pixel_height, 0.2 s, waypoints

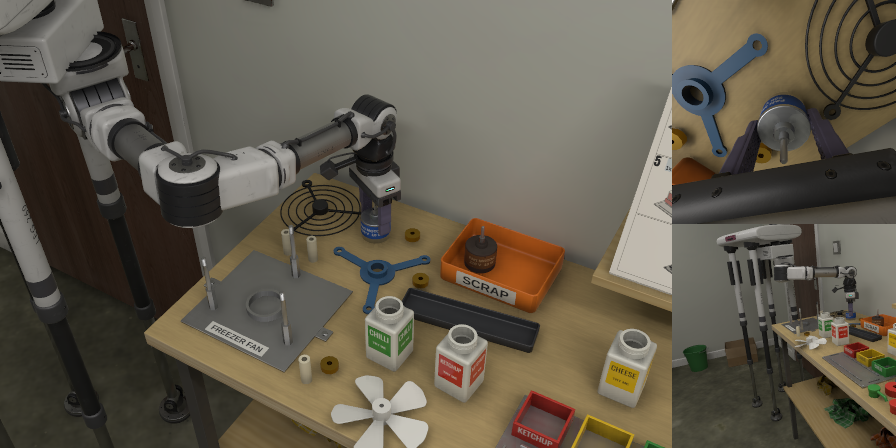R 30 959 1152, 0 100 0, -46 0 89, 55. Base. Camera 998, -3 64 76, 100 5 0

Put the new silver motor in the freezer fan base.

R373208066500497500490 B500500500
